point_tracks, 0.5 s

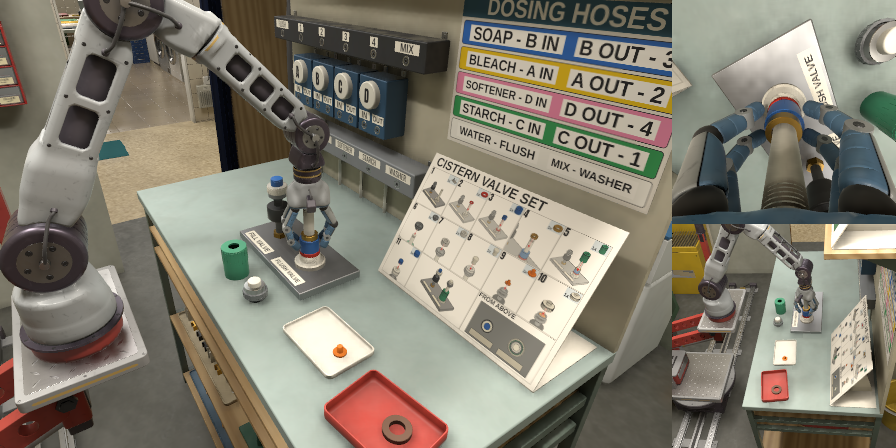R -60 34 1032, 0 87 49, -99 8 -14, 42, tips 19 -29 147, 18 29 147, -18 30 147, -18 -29 147. Camera 621, 0 -87 -49
0: (307.0, 190.0, 0.973)
1: (322.1, 236.8, 1.036)
2: (294.9, 239.1, 1.028)
3: (0.019, -0.029, 0.147)
4: (0.018, 0.029, 0.147)
5: (-0.018, 0.030, 0.147)
6: (-0.018, -0.029, 0.147)

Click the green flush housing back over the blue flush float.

0: (306.2, 168.2, 0.949)
1: (325.4, 217.2, 1.013)
2: (290.2, 220.0, 1.002)
3: (0.019, -0.037, 0.147)
4: (0.018, 0.037, 0.147)
5: (-0.018, 0.036, 0.147)
6: (-0.018, -0.036, 0.147)
